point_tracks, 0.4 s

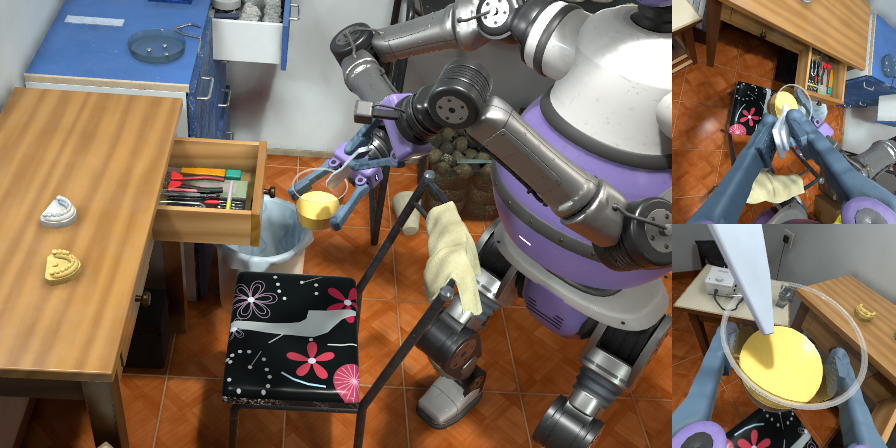R -33 -30 1342, -68 68 -26, -71 -51 49, 86. L 32 -100 1157, -60 31 74, -30 -94 15, 6. Camera 1155, 8 -74 -67
0: (363.0, 158.3, 1.374)
1: (337.6, 221.0, 1.317)
2: (294.3, 189.7, 1.368)
10: (412.2, 121.1, 1.069)
11: (354.4, 146.2, 1.160)
12: (359.9, 162.9, 1.155)

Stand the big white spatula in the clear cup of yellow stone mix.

0: (363.3, 158.0, 1.374)
1: (336.1, 219.4, 1.319)
2: (296.3, 190.6, 1.366)
10: (404.6, 148.2, 1.109)
11: (348.5, 167.2, 1.199)
12: (352.2, 179.8, 1.197)
